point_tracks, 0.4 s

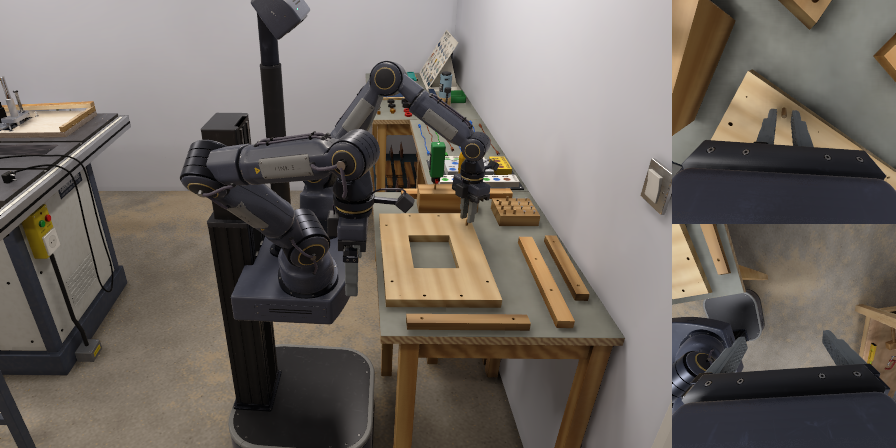R 33 83 944, 2 87 49, -10 49 -86, 110. L 394 -23 1556, 2 87 50, 48 43 -77, 20. Base. Camera 810, -2 -87 -49
0: (353.0, 210.3, 0.885)
1: (355.3, 249.2, 1.001)
2: (350.5, 290.0, 0.888)
10: (470.8, 179.0, 1.496)
11: (471.0, 218.2, 1.541)
12: (462.0, 212.6, 1.572)
base: (0.000, 0.000, 0.000)

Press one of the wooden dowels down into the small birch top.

0: (352.7, 210.3, 0.885)
1: (355.2, 249.4, 1.001)
2: (350.4, 290.1, 0.888)
10: (474.4, 181.4, 1.486)
11: (474.5, 220.8, 1.531)
12: (465.4, 215.1, 1.562)
